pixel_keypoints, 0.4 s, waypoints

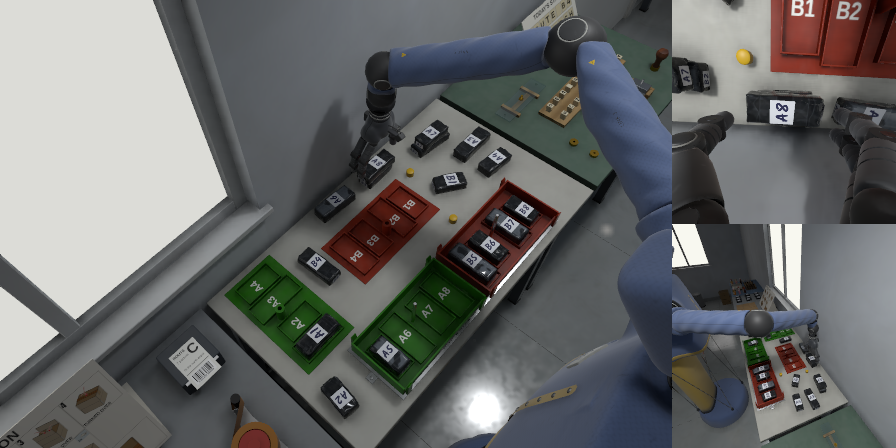R 119 -205 1666, 1 50 87, -69 63 -36, 132, tips 0 -79 177, 15 76 178, -15 77 179. Base. Camera 1402, -6 -53 -84

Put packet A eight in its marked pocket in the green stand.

R541368515554385512522426515t500503500i500499499m500499499
